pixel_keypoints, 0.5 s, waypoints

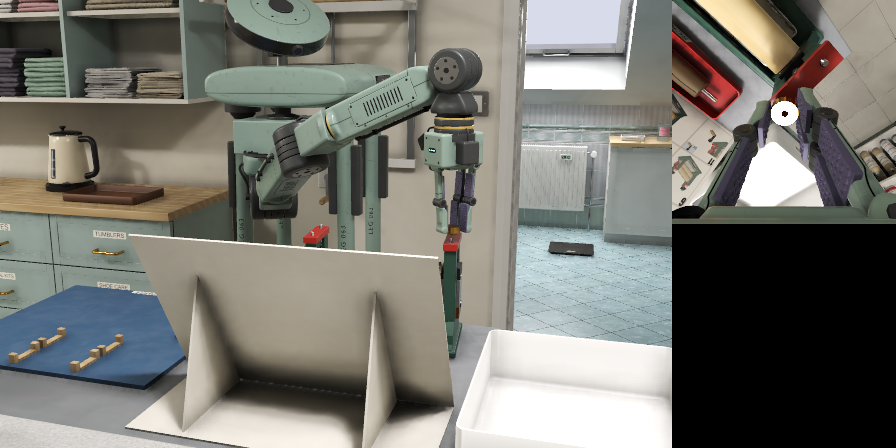R 192 -5 1247, 1 97 22, 88 -12 47, 25. Base. Camera 1358, -1 -98 -22

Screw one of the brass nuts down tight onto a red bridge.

R615393500604501500622498499 B500500500
